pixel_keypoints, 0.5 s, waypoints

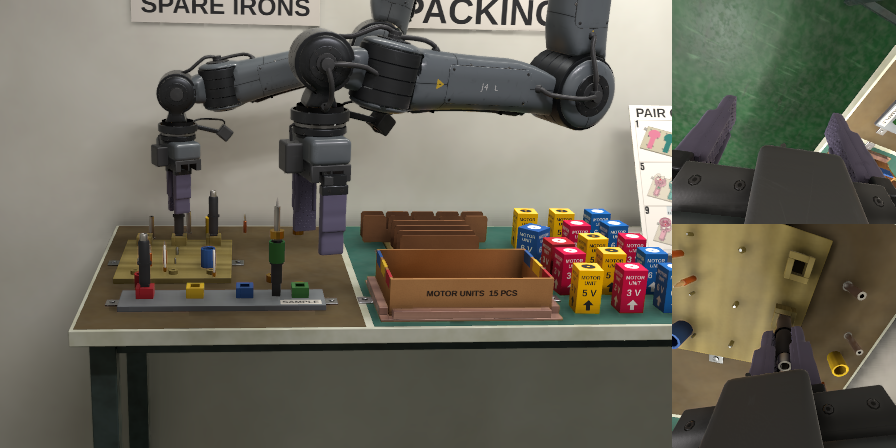R -287 -34 1738, -3 96 27, -52 -25 82, 16. L -23 10 1159, -3 96 27, -33 -26 91, 94. Base. Camera 528, 3 -96 -27

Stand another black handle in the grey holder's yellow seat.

R345346476349448478343442476 L483365500467492500495529500 B500500500
